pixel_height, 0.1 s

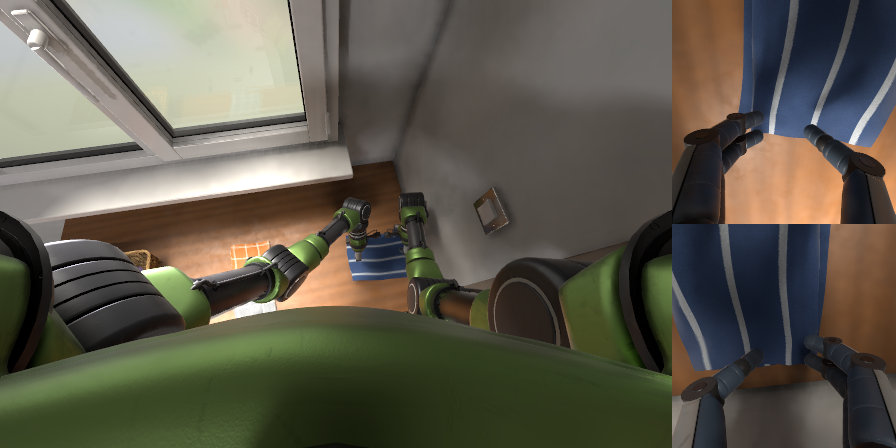R 256 973 300, -1 100 4, -15 -4 99, 44, tips 0 -31 145, 12 30 146, -12 30 147. L 76 974 276, -1 100 3, 16 3 -99, 44, tips 0 31 145, 12 -30 147, -12 -30 147. Base. Head 0 69. Camera 1019, 0 93 36, 100 0 0

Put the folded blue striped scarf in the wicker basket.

R398241038499500500499t500500500i500500500m500500500 L354247037499500500501t500500500i500500500m500500500 B500500500
